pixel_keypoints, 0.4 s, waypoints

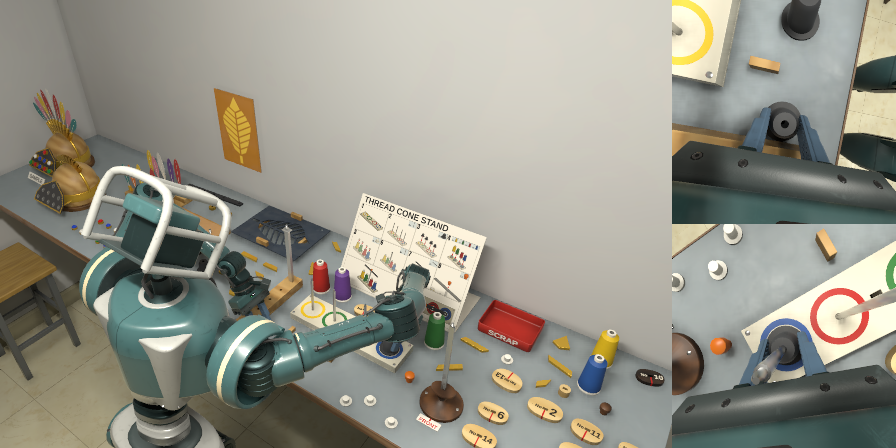R 149 328 1529, -31 90 31, -60 -44 67, 36. L -216 298 1623, 38 88 30, -60 48 -64, 36. Base. Camera 1204, -2 -82 -58

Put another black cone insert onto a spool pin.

R577585481570652478552629489 L425544470438599485442592472
